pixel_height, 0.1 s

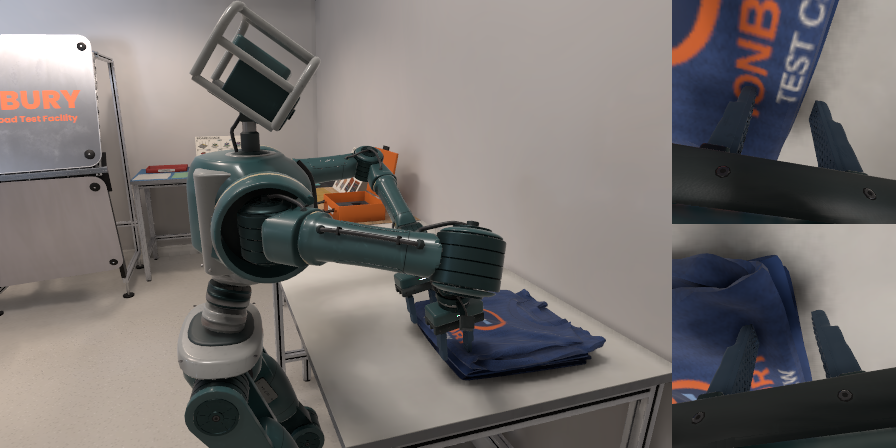R 255 524 814, 14 98 13, -95 17 -25, 47. L 219 525 973, 19 98 -3, -95 17 -27, 47. Base. Camera 581, 0 28 96, 100 1 0

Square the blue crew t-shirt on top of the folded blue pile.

R455349055500500499497 L424314055500500499498 B500500500
